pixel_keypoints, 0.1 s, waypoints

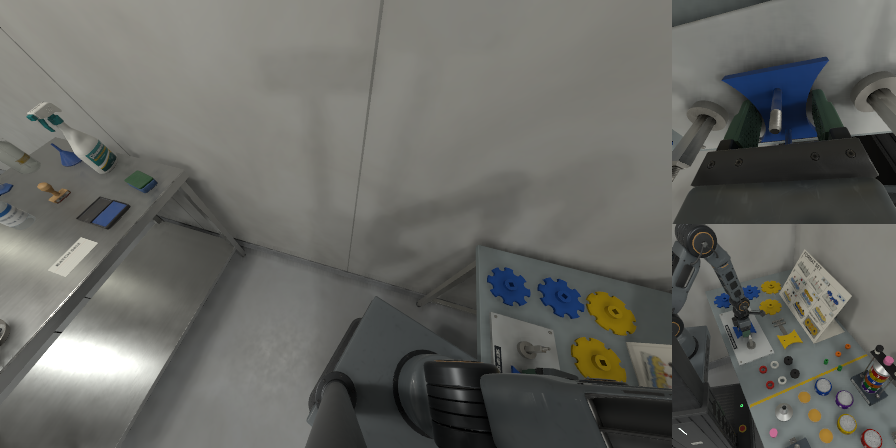R 513 432 579, 0 52 86, -30 82 -49, 63. Base. Camera 1600, 0 -52 -86

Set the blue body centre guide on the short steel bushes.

R740757501694718504698780498 B500500500
